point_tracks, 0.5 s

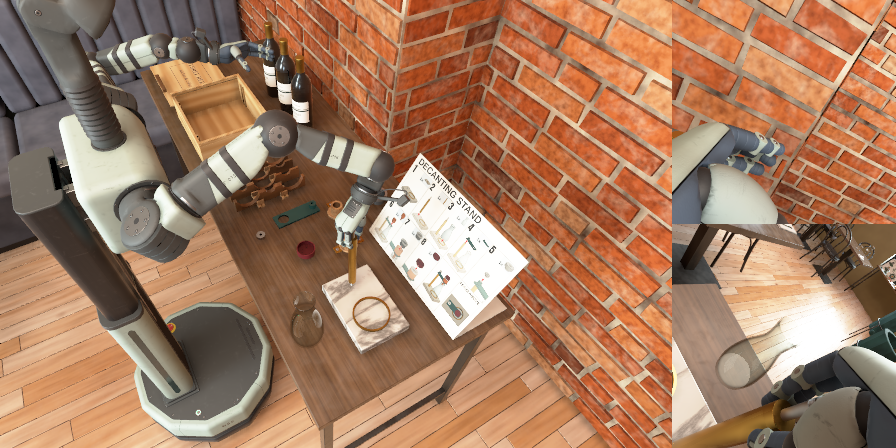R 39 41 1090, 2 64 77, -70 56 -45, 15, tips 13 23 105, 20 51 106, 6 50 105, -9 36 47. L -216 -461 1252, 81 55 -20, -57 65 -50, 81, tips 13 10 103, 18 -89 104, 3 -89 105, -11 -90 102. Base. Camera 1112, 1 -63 -78
0: (351.5, 207.3, 0.998)
1: (355.7, 235.7, 1.098)
2: (346.1, 243.9, 1.082)
3: (0.013, 0.023, 0.105)
4: (0.020, 0.051, 0.106)
5: (0.006, 0.050, 0.105)
6: (-0.009, 0.036, 0.047)
10: (226.2, 39.6, 1.277)
11: (246.5, 68.0, 1.227)
12: (270.0, 51.5, 1.278)
13: (0.013, 0.010, 0.103)
14: (0.018, -0.089, 0.104)
15: (0.003, -0.089, 0.105)
16: (-0.011, -0.090, 0.102)
base: (0.000, 0.000, 0.000)

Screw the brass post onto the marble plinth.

0: (351.2, 207.2, 0.999)
1: (353.5, 237.3, 1.096)
2: (347.9, 242.0, 1.087)
3: (0.015, 0.042, 0.099)
4: (0.018, 0.038, 0.101)
5: (0.005, 0.044, 0.102)
6: (-0.009, 0.035, 0.048)
10: (225.8, 39.5, 1.278)
11: (246.1, 67.9, 1.228)
12: (269.5, 51.3, 1.279)
